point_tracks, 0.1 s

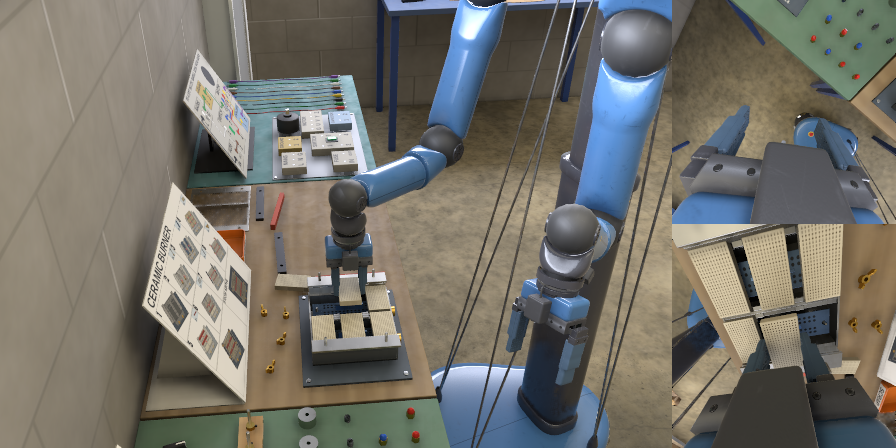R 28 135 1450, 2 83 56, -100 6 -5, 45. L 324 216 1083, -13 94 32, -54 -34 77, 94. Base. Camera 1841, -2 -83 -56
0: (347.3, 240.2, 1.384)
1: (363.1, 285.1, 1.452)
2: (332.9, 287.0, 1.449)
10: (555.3, 290.4, 1.045)
11: (511.6, 341.5, 1.127)
12: (566.6, 376.7, 1.039)
base: (0.000, 0.000, 0.000)

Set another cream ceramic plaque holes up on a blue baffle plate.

0: (347.3, 240.7, 1.384)
1: (360.8, 285.7, 1.452)
2: (335.1, 287.4, 1.449)
10: (555.3, 290.2, 1.045)
11: (511.6, 341.4, 1.127)
12: (566.6, 376.5, 1.039)
